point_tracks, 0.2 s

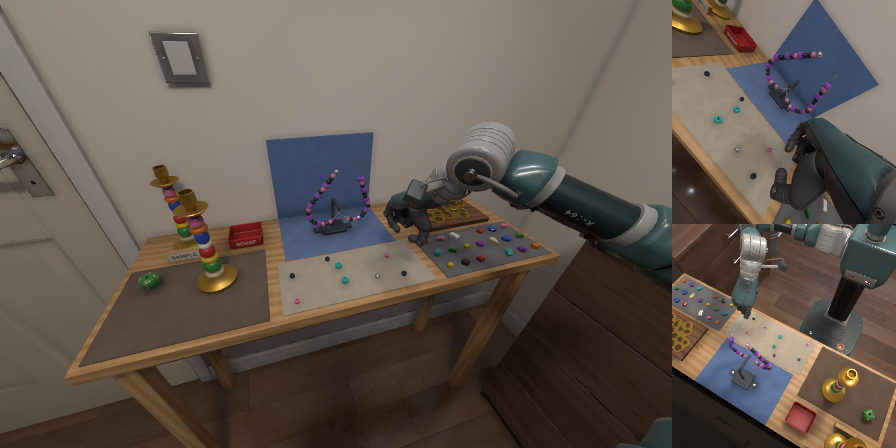R 144 28 508, 9 82 57, -53 -44 72, 14, tips 17 26 106, 17 68 108, 7 44 74, -10 41 65, -21 38 60. Base. Head -18 33. Camera 401, 0 -83 -55
0: (408.6, 184.4, 0.440)
1: (409.9, 240.6, 0.495)
2: (397.8, 232.6, 0.520)
3: (0.017, 0.026, 0.106)
4: (0.017, 0.068, 0.108)
5: (0.007, 0.044, 0.074)
6: (-0.010, 0.041, 0.065)
7: (-0.021, 0.038, 0.060)
base: (0.000, 0.000, 0.000)
head: (-0.308, 0.583)

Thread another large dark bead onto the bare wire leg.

0: (415.5, 207.1, 0.463)
1: (413.1, 259.3, 0.517)
2: (401.5, 250.6, 0.541)
7: (-0.021, 0.039, 0.059)
